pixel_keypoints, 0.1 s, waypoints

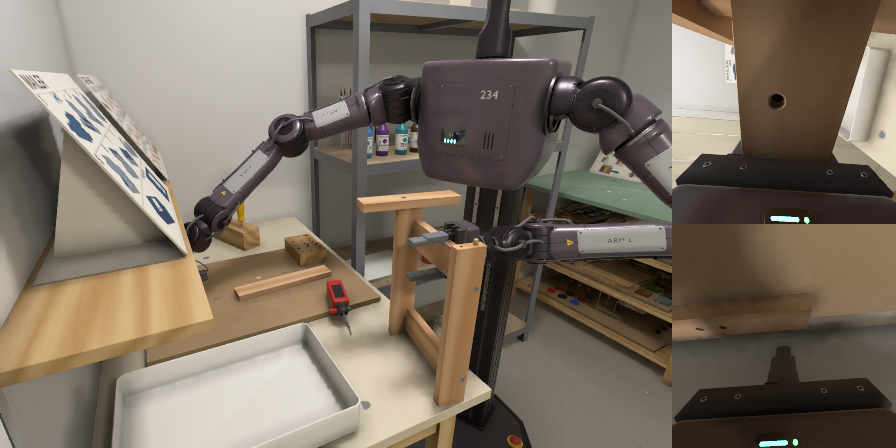R -501 185 950, -68 73 -7, 44 33 -84, 0. L 145 66 705, -95 13 -29, 2 93 36, 59. Base. Camera 574, -1 -93 -36

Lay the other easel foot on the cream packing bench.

R336568509302616509302622509 L632535501576575499578524504 B500500500
